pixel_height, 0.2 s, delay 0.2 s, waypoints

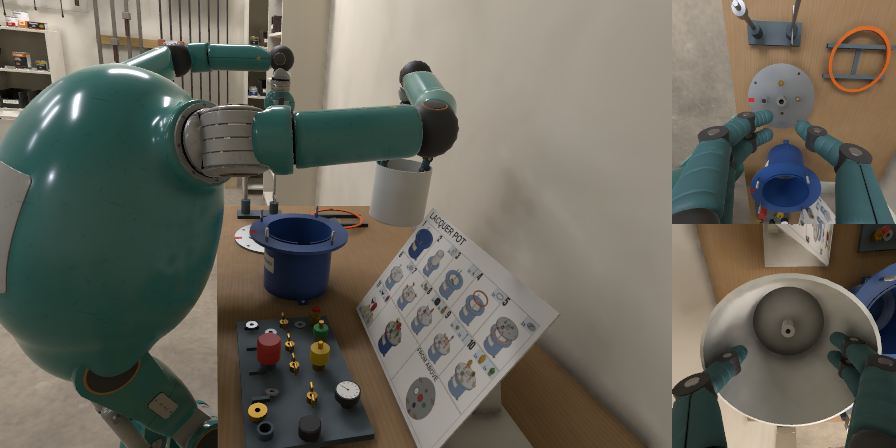R 194 261 1024, 3 100 1, -97 4 -25, 92, tips 0 -51 147, 12 58 147, -12 58 148. L -154 255 1294, 0 100 0, 97 0 23, 24, tips 0 21 146, 12 -20 147, -12 -19 147. Base. Camera 561, 3 37 93, 100 -9 0

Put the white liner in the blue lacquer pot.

R365166318499500504534t500464487i500539482m500538482 L277140305500501500501t500500500i500500500m500500500 B500500500
